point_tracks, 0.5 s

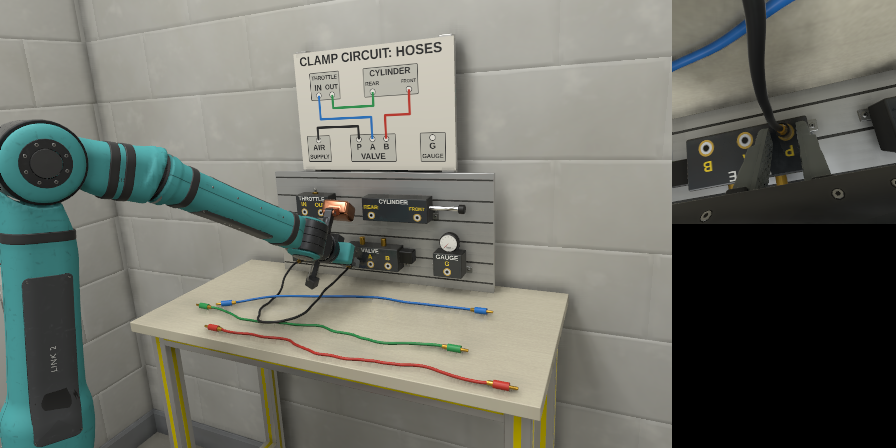R 34 99 1331, 44 30 85, -88 -5 47, 26. Camera 500, -7 -97 -25
0: (327.1, 249.5, 1.229)
1: (356.4, 262.4, 1.320)
2: (340.2, 260.9, 1.342)

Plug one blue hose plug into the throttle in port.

0: (321.9, 243.6, 1.210)
1: (350.7, 255.4, 1.305)
2: (334.0, 255.0, 1.324)
